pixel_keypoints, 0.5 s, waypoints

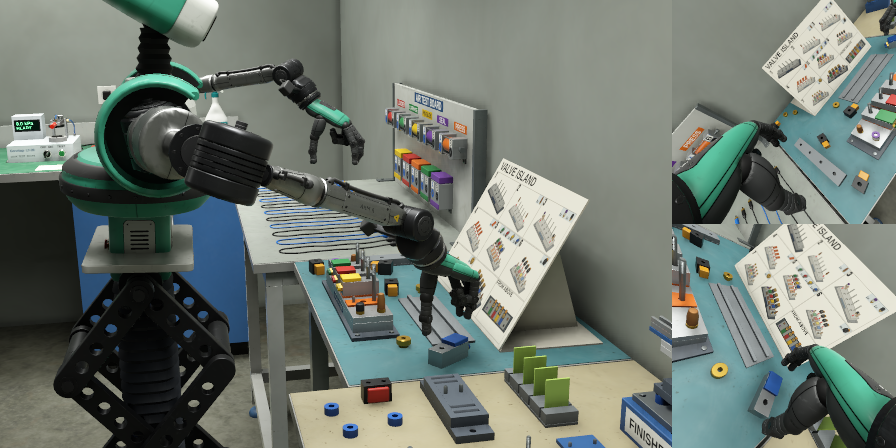R 185 159 1400, 5 96 26, 72 -22 66, 82, tips 15 -2 124, 24 96 125, 7 95 125, -10 40 66, -21 39 59. L -3 -150 1906, 3 97 25, -98 -2 18, 82, tips 15 2 124, 24 -95 126, 6 -96 125, -10 -40 66, -22 -39 60. Base. Camera 582, -2 -97 -25

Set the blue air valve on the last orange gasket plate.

R610573511589687509629660512t500499500i500500500m500500500r500500500l499500500 L496323500476401500520401500t500501500i500500500m500500500r500500500l500500500 B500500500
